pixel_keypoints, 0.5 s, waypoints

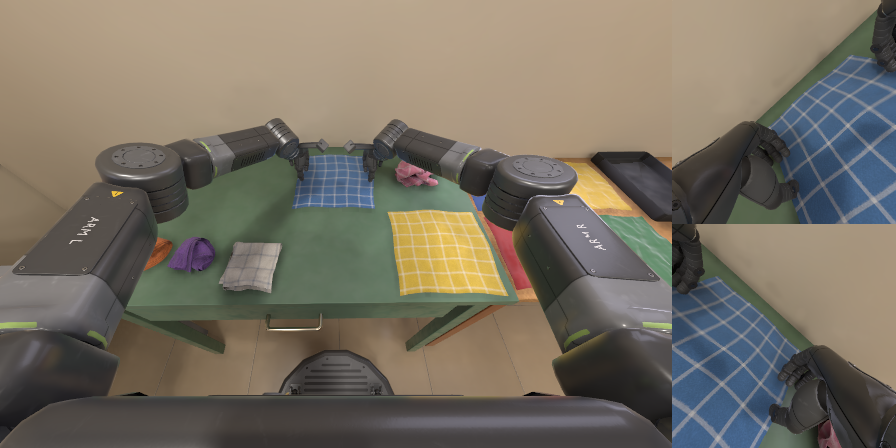R 111 -171 787, 0 60 80, -11 -80 60, 34, tips 15 23 124, 21 71 125, 4 71 126, -13 72 122, -28 73 109. L -111 -174 790, 0 60 80, -10 80 -60, 34, tips 15 -23 124, 21 -71 125, 4 -71 126, -13 -72 122, -28 -73 110. Base. Head 0 52. Camera 1416, 0 -60 -80

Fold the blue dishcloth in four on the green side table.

R535385521533439515529420522t500500500i500500500m500500500r500500500l500500500 L463383521465438515469419522t500499500i500500500m500500500r500500500l500501500 B500500500
